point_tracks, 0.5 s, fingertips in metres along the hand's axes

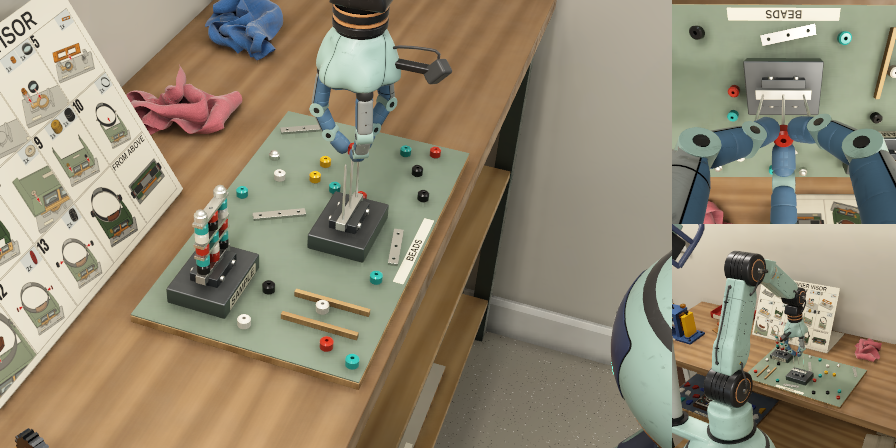R 22 -92 1196, -3 79 62, -77 38 -52, 9, tips 0 -12 146, 11 6 146, -12 6 146. Base. Camera 815, 4 -78 -62
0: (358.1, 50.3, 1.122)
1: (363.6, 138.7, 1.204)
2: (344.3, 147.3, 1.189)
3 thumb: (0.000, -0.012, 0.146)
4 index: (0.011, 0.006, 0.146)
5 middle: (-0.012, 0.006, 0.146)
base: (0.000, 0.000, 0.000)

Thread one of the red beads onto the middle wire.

0: (357.7, 56.8, 1.127)
1: (360.2, 145.8, 1.207)
2: (347.1, 151.7, 1.196)
3 thumb: (0.000, -0.005, 0.142)
4 index: (0.001, 0.001, 0.140)
5 middle: (-0.001, 0.000, 0.140)
